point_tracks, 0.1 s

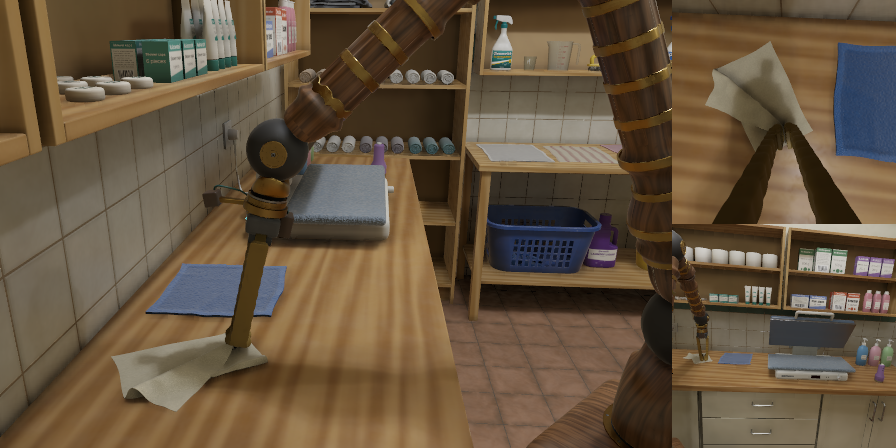R -164 183 969, -23 93 28, -14 -32 94, 1. Camera 1415, 0 -95 -32
0: (251.9, 266.6, 0.935)
1: (238.2, 334.2, 0.959)
2: (238.5, 327.9, 0.979)

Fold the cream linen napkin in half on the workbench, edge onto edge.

0: (252.2, 256.6, 0.925)
1: (238.9, 325.4, 0.948)
2: (238.4, 319.7, 0.967)
